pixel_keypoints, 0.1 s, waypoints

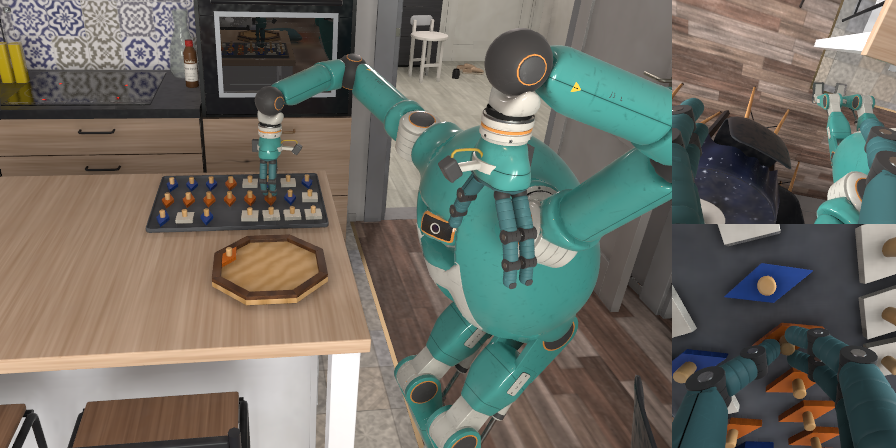R -173 -93 1542, -4 90 43, -9 43 -90, 4, tips 0 -12 146, 12 9 147, -12 10 147. L 194 26 758, -3 88 48, -34 -46 82, 126, tips 0 75 145, 12 -74 147, -12 -74 147. Base. Camera 702, 3 -88 -48

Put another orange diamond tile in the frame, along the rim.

R434366489435431488433434492t500502500i500498500m500499500 L662401500 B499500500
